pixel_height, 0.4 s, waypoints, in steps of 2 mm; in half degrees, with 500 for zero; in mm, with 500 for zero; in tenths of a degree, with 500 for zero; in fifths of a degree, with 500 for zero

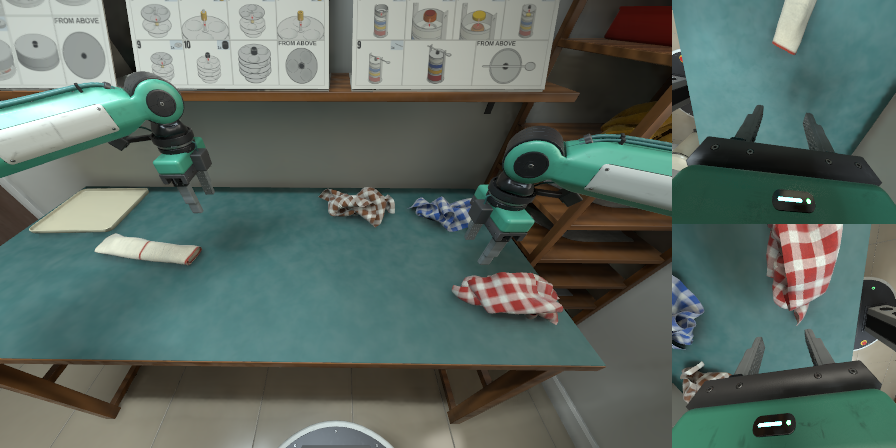R 302 375 344, 0 100 0, -1 0 -100, 60. L -304 320 441, 1 100 1, -2 -1 100, 60. Base. Head 0 42. Camera 1296, 0 67 74, 100 0 0

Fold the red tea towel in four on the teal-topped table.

R461280417501500500477 L202197488 B500500500
